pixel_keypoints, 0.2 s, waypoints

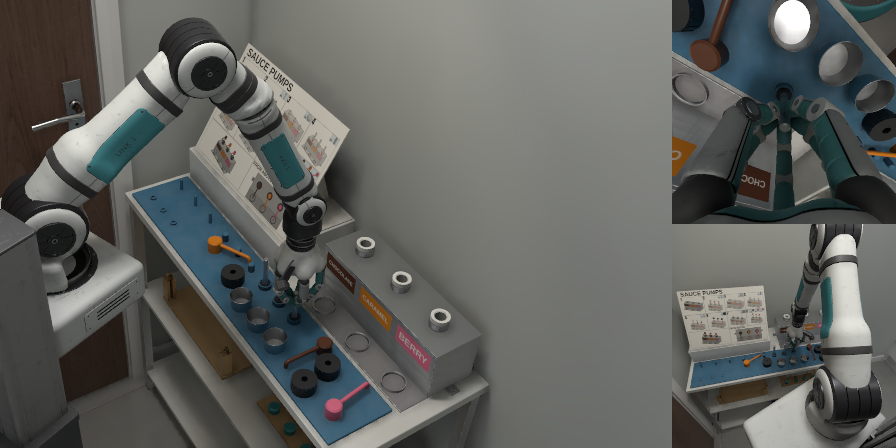R -84 152 1758, -9 76 64, -29 -64 71, 13, tips 0 -13 147, 14 -4 147, 9 13 146, -9 12 147, -14 -4 147. Base. Camera 1330, 9 -76 -64

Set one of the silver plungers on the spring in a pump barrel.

R463543500460610503458600497t500502499i496501499m498497500r503496500l505501499 B500500500
